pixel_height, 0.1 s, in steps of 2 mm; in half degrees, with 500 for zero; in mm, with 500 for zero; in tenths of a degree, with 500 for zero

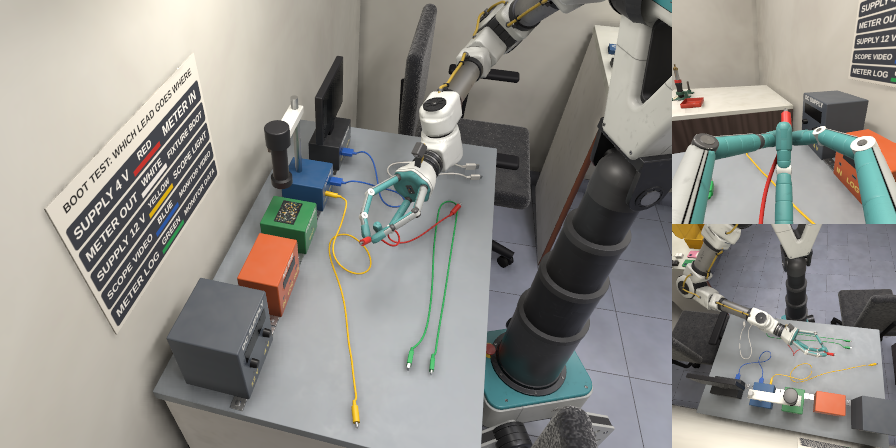R 67 671 620, -54 9 -84, -71 49 51, 11, tips 0 -5 197, 6 8 197, 18 -10 179. Base. Camera 1635, 0 71 70, 100 0 0

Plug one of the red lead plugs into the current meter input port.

R366248477495522487499t500511496i488489494m500500500 B500500500
